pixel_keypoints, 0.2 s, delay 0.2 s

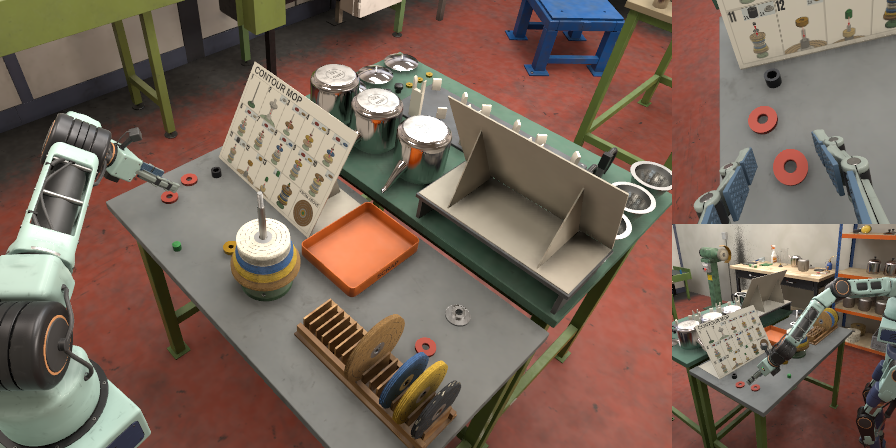R -454 -118 1456, 45 24 86, 69 52 -51, 66. Base. Camera 1046, 4 -70 -71

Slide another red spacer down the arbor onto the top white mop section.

R293411501319422501337445502 B500500500
